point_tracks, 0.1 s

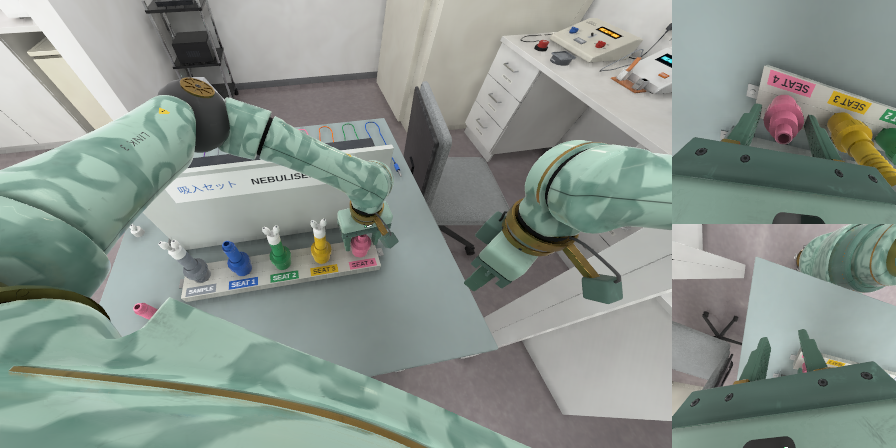R 239 81 414, 0 57 82, -77 53 -37, 40. L 63 46 631, 0 57 82, -97 21 -14, 61. Base. Head 20 55. Camera 616, 0 -57 -82
0: (526.9, 233.4, 0.315)
1: (491.0, 261.8, 0.425)
2: (470.7, 283.9, 0.403)
10: (364.4, 212.2, 0.533)
11: (344.5, 245.1, 0.625)
12: (375.3, 238.0, 0.637)
base: (0.000, 0.000, 0.000)
head: (0.350, 0.960)

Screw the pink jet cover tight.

0: (526.7, 233.4, 0.315)
1: (490.9, 261.8, 0.425)
2: (470.5, 283.9, 0.403)
10: (363.9, 212.2, 0.533)
11: (345.0, 246.7, 0.623)
12: (374.5, 236.3, 0.639)
